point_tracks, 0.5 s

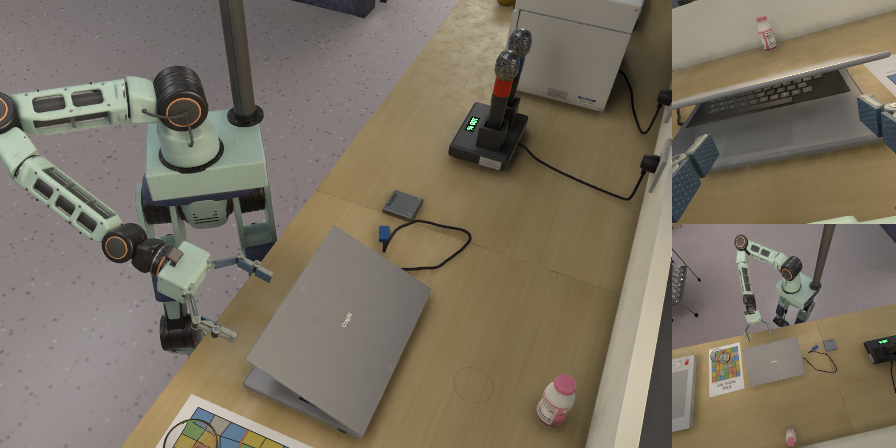R -156 158 1212, 90 43 -6, -37 68 -64, 138. Camera 1074, 0 -69 -72
0: (197.6, 278.2, 1.219)
1: (271.3, 275.7, 1.263)
2: (234.0, 338.7, 1.162)

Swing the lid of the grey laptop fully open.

0: (204.4, 296.6, 1.244)
1: (277.3, 297.1, 1.278)
2: (235.3, 358.9, 1.181)
